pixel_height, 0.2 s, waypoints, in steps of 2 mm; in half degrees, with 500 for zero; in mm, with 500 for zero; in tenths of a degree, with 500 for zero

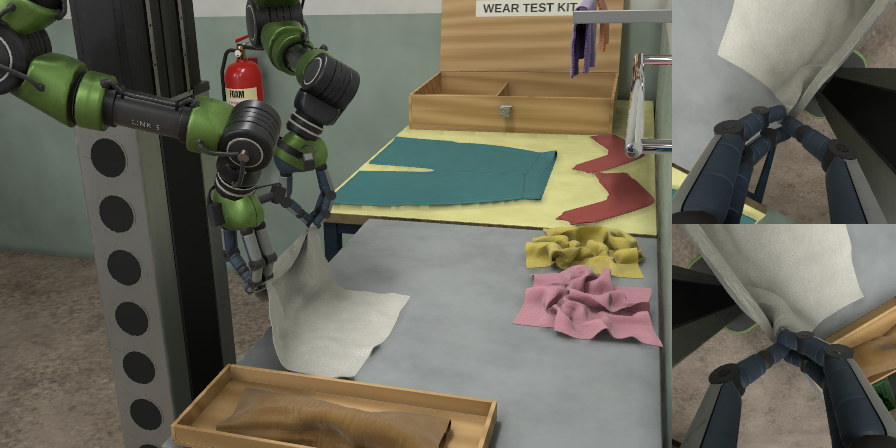R -148 486 1125, 12 99 -4, 69 -12 -72, 0, tips 0 -4 141, 12 2 144, -12 5 145. L -63 467 1344, 12 99 -4, -98 11 -14, 0, tips 0 6 145, 12 -6 147, -12 3 145. Base. Camera 1405, -2 34 94, 100 5 0

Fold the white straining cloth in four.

R269280461498493497500t500513493i500492496m500486493 L328216471500506496500t500479489i500518491m500514492 B500500500
